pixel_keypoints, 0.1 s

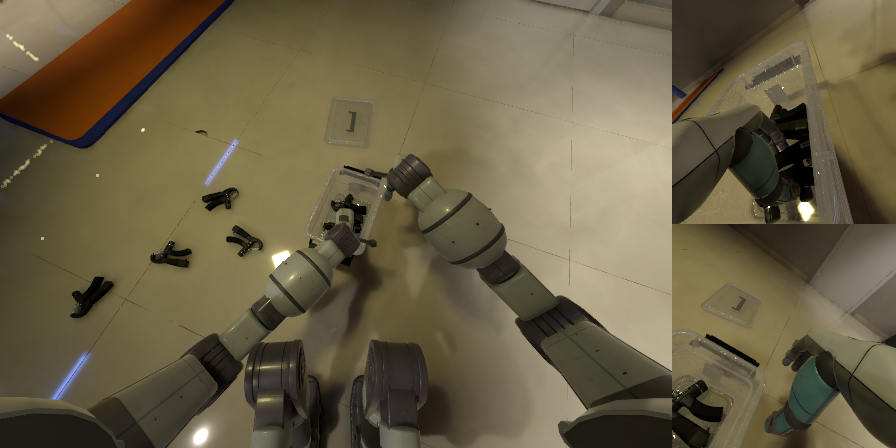R 202 -143 791, 0 35 94, 38 -87 33, 90, tips 21 3 153, 30 113 155, 6 113 155. L 38 22 916, 0 37 93, 1 93 -37, 53, tips 22 -15 153, 30 -88 155, 6 -89 155. Base. Head 0 69. Camera 917, 0 -36 -93

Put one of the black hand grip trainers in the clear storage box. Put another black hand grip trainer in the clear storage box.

Rt500499500i500500500m500500500 L509489499509521496508492501t500500500i500499500m500499500 B500500500 E501500
